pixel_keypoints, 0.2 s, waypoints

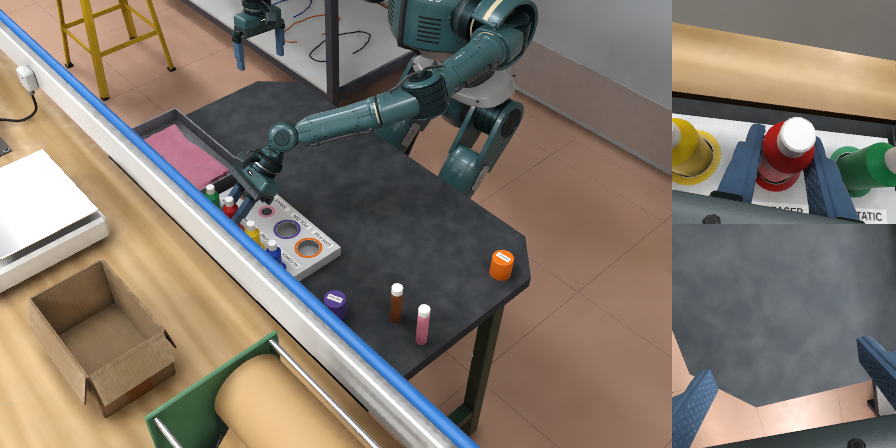R -187 -414 1903, 1 79 62, -76 41 -51, 110. L -226 -18 1634, -57 79 23, -57 -58 58, 31. Base. Camera 1212, -1 -71 -71

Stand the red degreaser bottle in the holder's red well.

R421182500 L425422502390480501400497503 B500500500
